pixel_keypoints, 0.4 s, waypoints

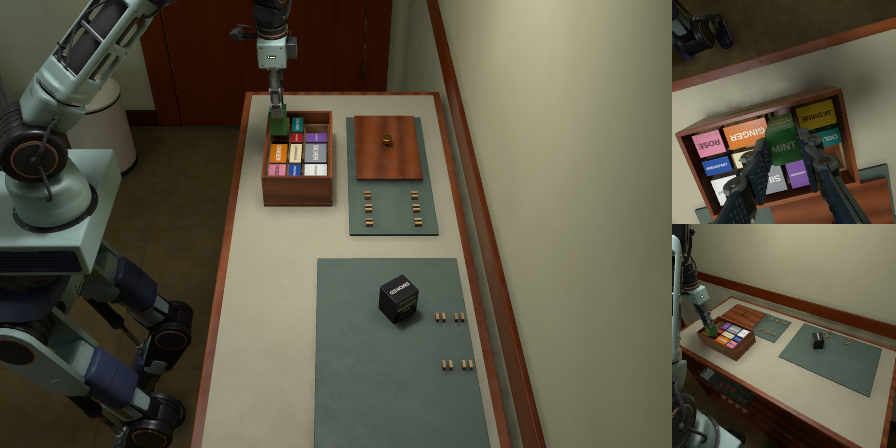R -136 -278 1554, 0 71 71, 0 -71 71, 31. Base. Camera 1077, 1 -71 -71

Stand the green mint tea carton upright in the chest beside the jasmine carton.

R437266510441340512441325507 B500500500
